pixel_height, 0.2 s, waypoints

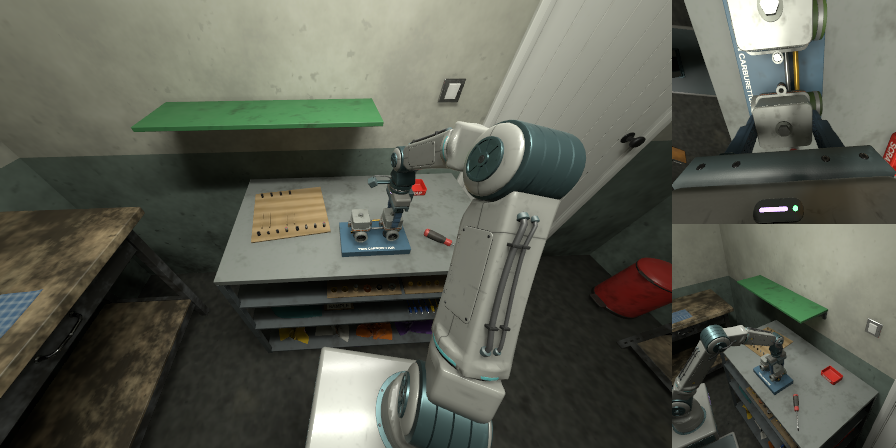R 197 546 562, 0 100 0, -5 0 100, 65. Camera 672, 0 72 69, 100 0 0

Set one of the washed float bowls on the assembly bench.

R393211150501500500490
